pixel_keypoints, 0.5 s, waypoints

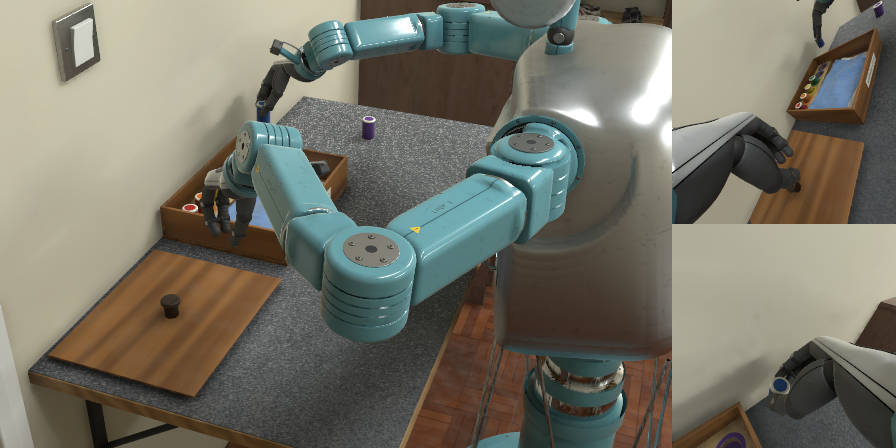R -143 -234 1749, -52 77 37, -17 -52 84, 22, tips 16 27 124, 21 64 125, 4 64 126. L -157 12 1289, -11 82 56, 60 50 -62, 18, tips 15 -31 124, 21 -64 125, 4 -64 125. Base. Camera 845, 1 -85 -53

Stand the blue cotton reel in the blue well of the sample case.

R451249475422333477419324470t499508498i500496499m500496499 L396405500400521499384500501t500501500i500500500 B500500500
